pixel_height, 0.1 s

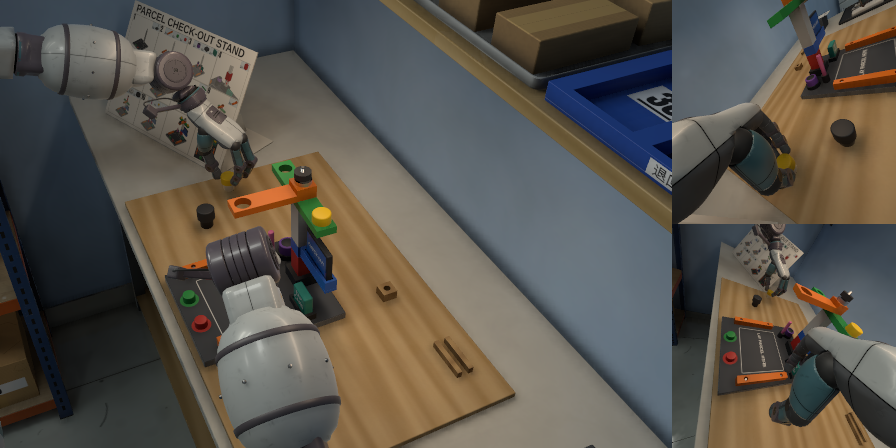R -106 910 836, 0 100 -1, 16 1 99, 38, tips 21 18 153, 21 98 154, 9 54 93. L -213 988 1317, 4 100 -1, -95 4 32, 25, tips 21 -34 153, 30 -79 155, 5 -79 154. Base. Camera 1057, 2 65 76, 100 -3 0

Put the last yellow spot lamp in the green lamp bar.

R255310147500500500499t500500500i500499500m500500500 L235164101500499500485t501486497i500510497m501503499 B500500500
